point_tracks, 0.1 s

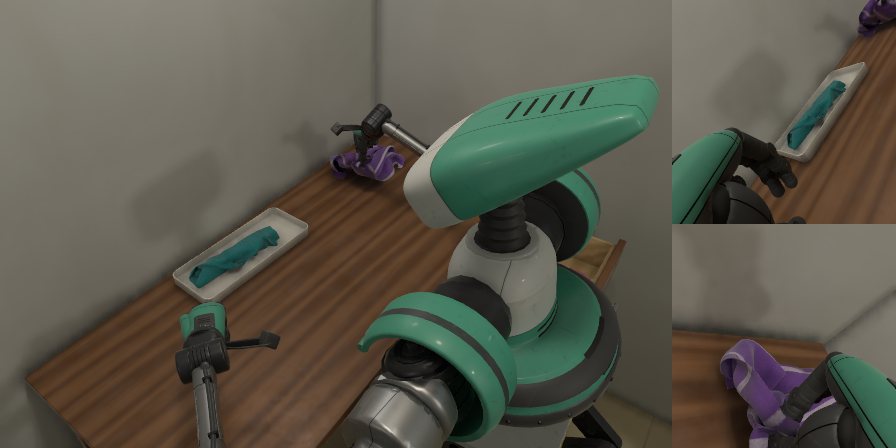R 75 -193 1550, 3 73 68, -19 -67 72, 0, tips 13 34 125, 21 47 124, 7 49 125, -10 43 56, -22 42 51. L -217 212 986, -6 53 85, 25 83 -50, 25, tips 15 -27 124, 24 -67 125, 7 -67 125, -10 -41 65, -22 -39 60. Base. Camera 1708, -4 -78 -62
0: (360.7, 122.4, 1.468)
1: (361.1, 159.5, 1.542)
2: (359.6, 155.5, 1.557)
3: (0.013, 0.034, 0.125)
4: (0.021, 0.047, 0.124)
5: (0.007, 0.049, 0.125)
6: (-0.010, 0.043, 0.056)
7: (-0.022, 0.042, 0.051)
10: (210.2, 311.8, 0.884)
11: (220.8, 347.7, 0.975)
12: (217.5, 325.3, 0.997)
13: (0.015, -0.027, 0.124)
14: (0.024, -0.067, 0.125)
15: (0.007, -0.067, 0.125)
16: (-0.010, -0.041, 0.065)
17: (-0.022, -0.039, 0.060)
base: (0.000, 0.000, 0.000)

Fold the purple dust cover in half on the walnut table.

0: (361.9, 112.2, 1.437)
1: (361.8, 149.7, 1.515)
2: (359.9, 145.6, 1.529)
3: (0.018, 0.067, 0.111)
4: (0.019, 0.036, 0.119)
5: (0.005, 0.036, 0.118)
10: (210.1, 311.8, 0.884)
11: (220.7, 347.8, 0.975)
12: (217.4, 325.3, 0.997)
13: (0.015, -0.026, 0.124)
15: (0.007, -0.066, 0.125)
17: (-0.021, -0.039, 0.059)
base: (0.000, 0.000, 0.001)
